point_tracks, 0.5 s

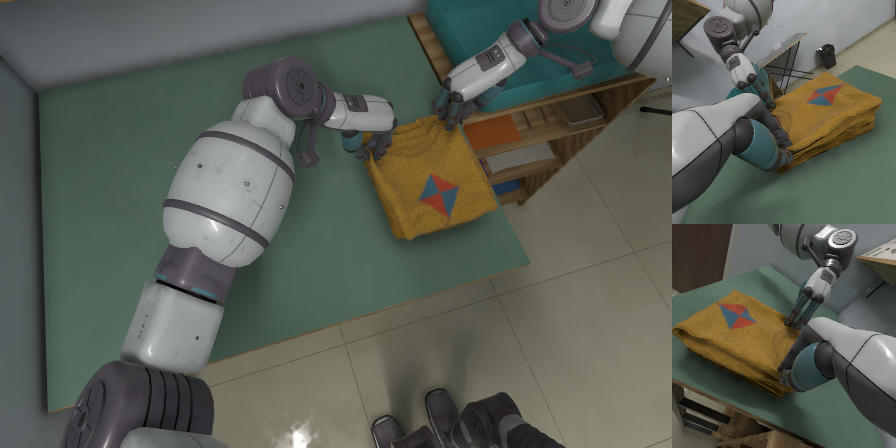R 234 -206 783, -10 41 91, -95 22 -20, 0, tips 17 54 152, 26 65 155, 5 60 154. L 67 -140 756, 14 32 94, -93 37 1, 0, tips 22 -46 154, 31 -67 156, 5 -65 155. Base. Camera 721, 2 -38 -93
0: (478.7, 74.1, 0.674)
1: (457.2, 118.6, 0.785)
2: (448.3, 120.3, 0.781)
3: (0.017, 0.054, 0.152)
4: (0.026, 0.065, 0.155)
5: (0.005, 0.060, 0.154)
10: (365.7, 113.3, 0.644)
11: (364.9, 151.8, 0.756)
12: (374.6, 147.9, 0.756)
13: (0.022, -0.046, 0.154)
14: (0.031, -0.067, 0.156)
15: (0.005, -0.065, 0.155)
base: (0.000, 0.000, 0.000)

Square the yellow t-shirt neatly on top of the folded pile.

0: (478.0, 71.9, 0.675)
1: (456.7, 116.5, 0.786)
2: (447.7, 118.2, 0.782)
3: (0.024, 0.077, 0.142)
4: (0.029, 0.043, 0.147)
5: (0.006, 0.052, 0.150)
10: (365.4, 111.5, 0.645)
11: (364.6, 150.2, 0.757)
12: (374.3, 146.3, 0.757)
13: (0.025, -0.075, 0.143)
14: (0.029, -0.047, 0.147)
15: (0.006, -0.055, 0.150)
